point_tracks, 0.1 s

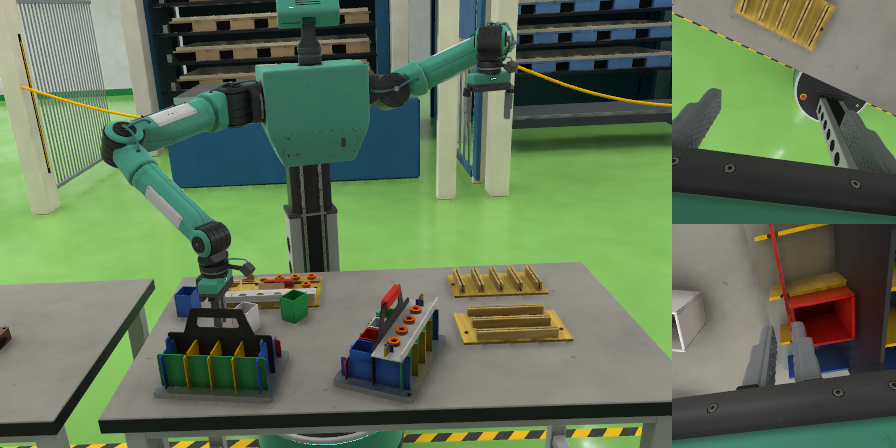R -283 233 1456, 4 95 32, -16 32 -93, 15. L 429 -305 1688, 5 94 34, -97 13 -21, 110. Base. Camera 815, -5 -94 -34
0: (214.1, 273.3, 1.417)
1: (221.7, 315.1, 1.472)
2: (216.8, 321.9, 1.439)
10: (488.2, 72.0, 1.646)
11: (465.3, 117.5, 1.674)
12: (507.4, 113.4, 1.701)
base: (0.000, 0.000, 0.000)

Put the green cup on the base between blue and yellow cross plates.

0: (226.1, 263.0, 1.441)
1: (233.5, 304.6, 1.495)
2: (228.1, 311.0, 1.463)
10: (488.2, 72.0, 1.647)
11: (465.3, 117.5, 1.674)
12: (507.4, 113.4, 1.701)
